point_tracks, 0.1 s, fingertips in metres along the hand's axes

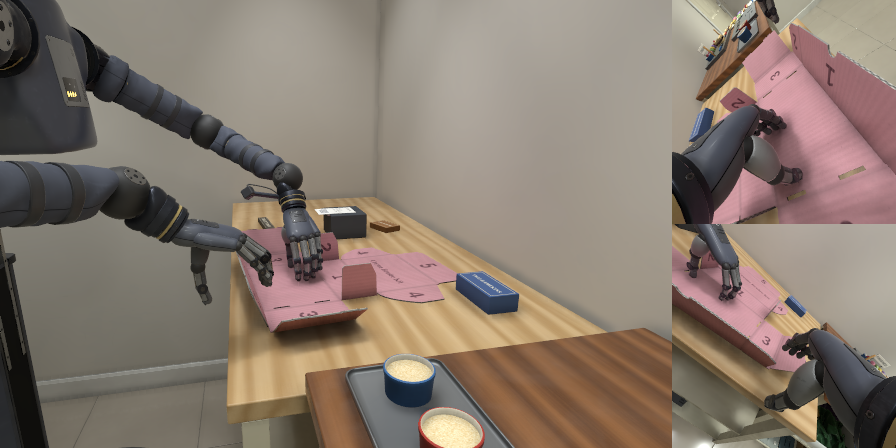R -165 101 694, 21 92 32, 90 -31 30, 79, tips 15 0 124, 21 94 126, 4 94 125, -12 95 122, -28 96 106. L -93 102 981, 1 97 24, -35 -22 91, 73, tips 15 -4 125, 21 -89 126, 4 -96 125, -12 -95 122, -28 -96 107. Base. Camera 357, 0 -97 -25
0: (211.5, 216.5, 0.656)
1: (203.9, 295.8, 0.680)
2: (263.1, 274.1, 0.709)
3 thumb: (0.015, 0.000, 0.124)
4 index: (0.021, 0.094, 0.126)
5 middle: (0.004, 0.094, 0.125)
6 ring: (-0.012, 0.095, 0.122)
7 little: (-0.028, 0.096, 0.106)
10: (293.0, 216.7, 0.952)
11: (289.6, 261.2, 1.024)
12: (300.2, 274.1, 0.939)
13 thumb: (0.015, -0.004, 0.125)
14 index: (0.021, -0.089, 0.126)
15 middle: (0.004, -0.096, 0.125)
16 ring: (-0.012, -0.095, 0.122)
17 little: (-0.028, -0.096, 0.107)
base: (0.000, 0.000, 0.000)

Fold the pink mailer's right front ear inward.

0: (202.6, 236.1, 0.644)
1: (190.6, 316.0, 0.666)
2: (252.3, 295.7, 0.697)
10: (292.5, 221.3, 0.958)
11: (289.1, 265.5, 1.028)
12: (299.2, 278.3, 0.945)
13 thumb: (0.015, -0.005, 0.125)
14 index: (0.021, -0.091, 0.126)
15 middle: (0.004, -0.093, 0.126)
17 little: (-0.028, -0.096, 0.106)
